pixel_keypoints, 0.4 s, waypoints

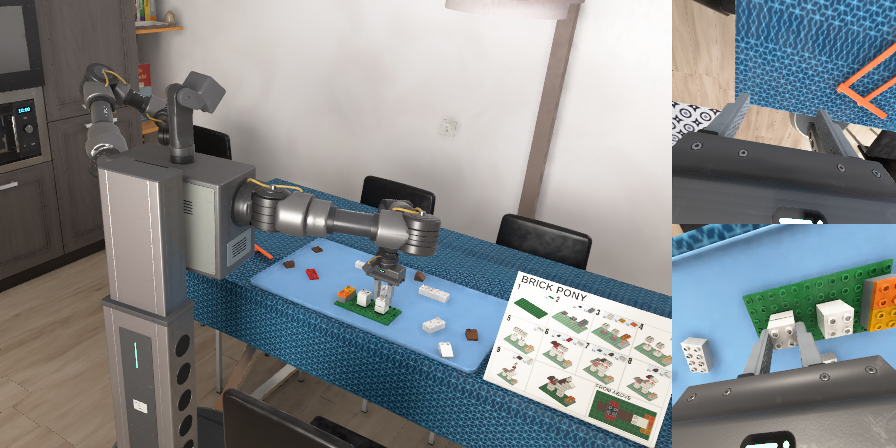R 142 228 1872, -6 91 41, -84 -27 48, 30. L -582 -116 2201, -7 91 41, 83 28 -48, 85. Base. Camera 1025, 7 -91 -41

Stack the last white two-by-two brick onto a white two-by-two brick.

R549562502552617503539610501 L336403500 B500500500
